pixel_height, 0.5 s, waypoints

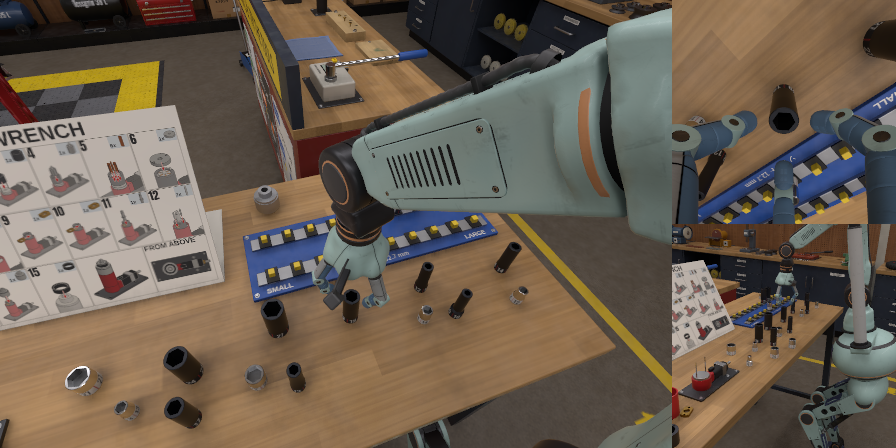R 29 472 274, 0 100 2, -63 -1 78, 52, tips 0 -34 146, 29 17 147, -29 17 146. Base. Camera 565, 0 75 66, 100 0 0

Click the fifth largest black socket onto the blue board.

R351289088499504500497t500505500i495497500m505497500 B500500500
